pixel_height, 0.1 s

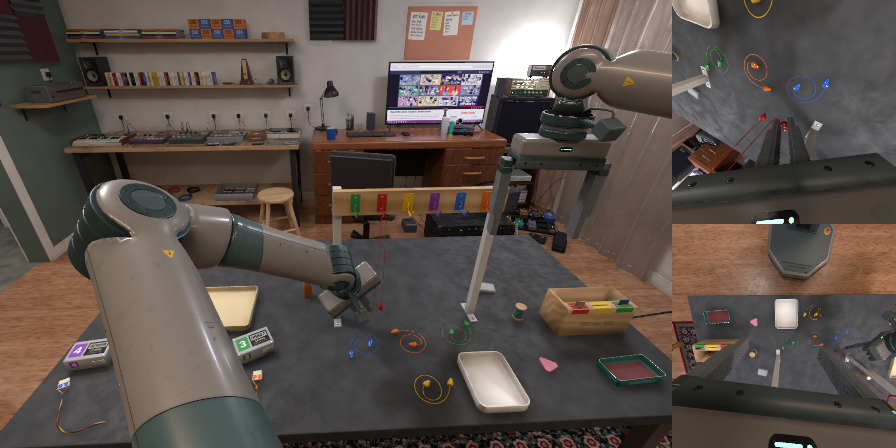R 357 287 523, 0 100 0, -99 0 11, 128. L 66 574 627, 27 84 48, -80 47 -37, 13. Camera 670, 0 47 88, 100 0 0

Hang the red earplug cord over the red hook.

R532227383500500500500 L362308096500500500525
